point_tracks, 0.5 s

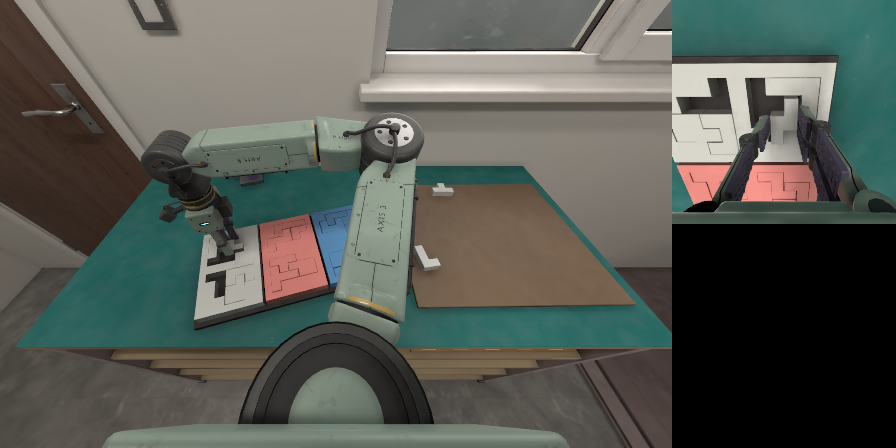R -274 46 566, 0 64 77, -26 -74 62, 34. Base. Head 0 50. Camera 517, 0 -64 -77
0: (205.5, 208.4, 0.474)
1: (226.3, 250.0, 0.549)
2: (227.1, 233.0, 0.583)
base: (0.000, 0.000, 0.000)
head: (0.001, 0.875)

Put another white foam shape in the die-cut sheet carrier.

0: (205.7, 207.1, 0.473)
1: (226.3, 251.8, 0.543)
2: (227.5, 229.5, 0.587)
head: (0.003, 0.873)
